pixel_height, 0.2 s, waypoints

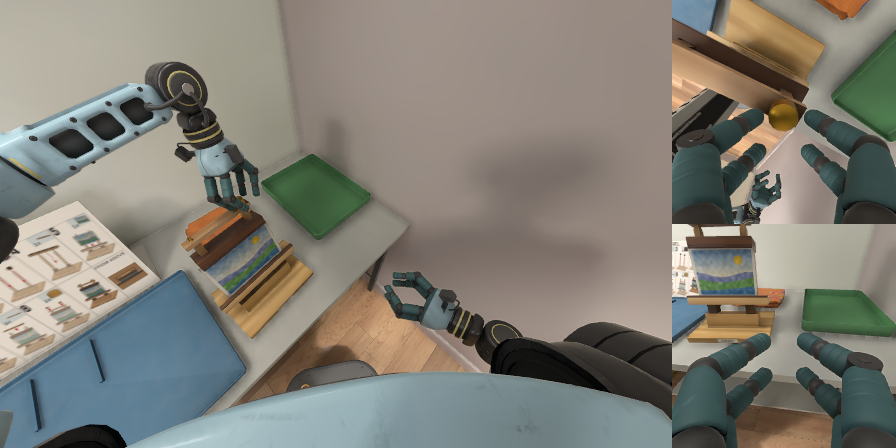R 141 530 199, -78 21 59, 61 0 80, 22, tips 19 -19 131, 19 19 131, -19 19 131, -19 -19 131. L -208 370 342, 17 97 -14, 24 10 97, 34, tips 18 25 131, 19 -25 131, -19 -25 131, -19 24 130. Base. Camera 696, 0 81 59, 100 0 0

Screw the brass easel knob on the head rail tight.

R393286166500500500499t500500500i500500501m500501499r500501500 L243195324488432510501t500500500i500500500m500500500r500500500 B500500501
